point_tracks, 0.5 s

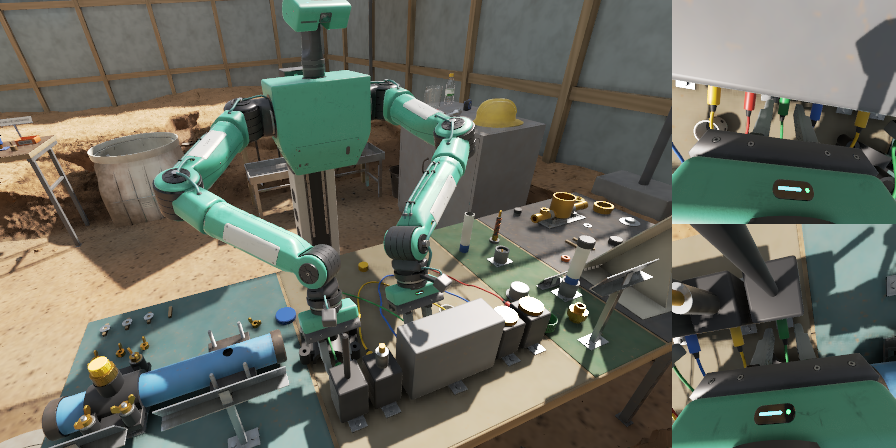R 5 282 670, 19 97 17, -94 23 -26, 30. L 184 240 721, 19 97 18, -94 23 -26, 30. Base. Camera 642, -6 -86 -51
0: (325.9, 307.8, 0.650)
1: (348.8, 358.7, 0.676)
2: (325.5, 367.1, 0.663)
10: (411.5, 282.1, 0.699)
11: (409.5, 337.5, 0.714)
12: (429.6, 330.1, 0.727)
base: (0.000, 0.000, 0.000)

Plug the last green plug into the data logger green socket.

0: (320.6, 281.8, 0.638)
1: (344.1, 334.6, 0.665)
2: (320.3, 342.7, 0.652)
10: (408.2, 257.1, 0.688)
11: (406.3, 314.0, 0.703)
12: (426.8, 307.0, 0.716)
